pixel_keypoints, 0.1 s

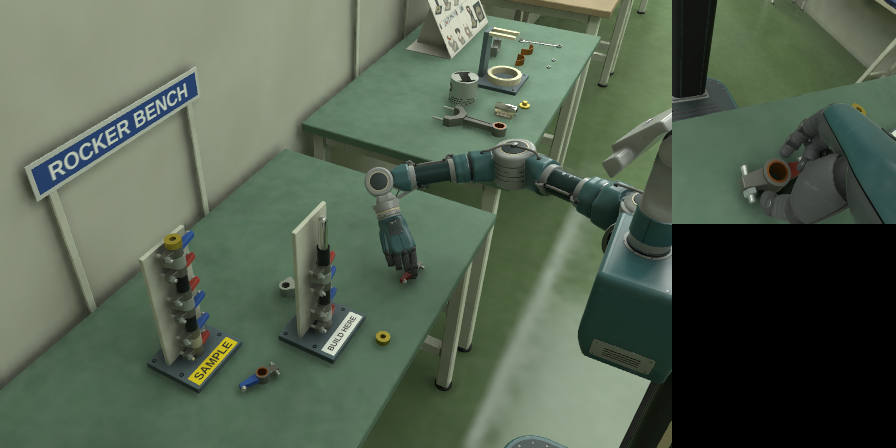R 183 106 1560, 25 80 55, 16 53 -83, 23, tips 15 20 125, 15 74 125, 7 44 74, -10 40 66, -22 39 59. Base. Camera 1825, 0 -78 -63

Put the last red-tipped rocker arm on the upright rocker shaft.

R564508502571559502576574502t500500500m500500500l500500500 B500500500
